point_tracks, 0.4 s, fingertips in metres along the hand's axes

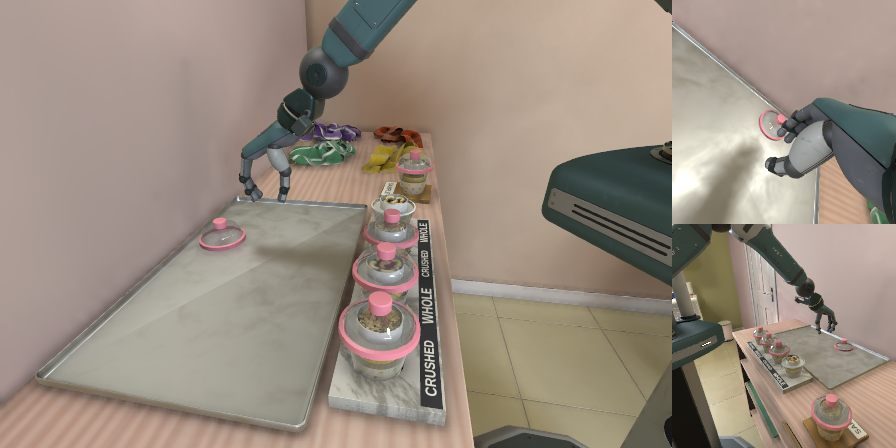R -126 -55 660, 3 89 46, -96 -11 27, 37, tips 15 21 124, 21 73 126, 4 73 125. Base. Camera 375, -2 -89 -46
0: (259.1, 128.2, 0.605)
1: (281.4, 194.8, 0.653)
2: (253.6, 192.2, 0.668)
3 thumb: (0.015, 0.021, 0.124)
4 index: (0.021, 0.073, 0.126)
5 middle: (0.004, 0.073, 0.125)
base: (0.000, 0.000, 0.000)

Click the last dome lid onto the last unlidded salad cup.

0: (213.3, 137.0, 0.642)
1: (237.0, 199.5, 0.690)
2: (211.9, 196.6, 0.705)
3 thumb: (0.015, 0.021, 0.125)
5 middle: (0.004, 0.072, 0.125)
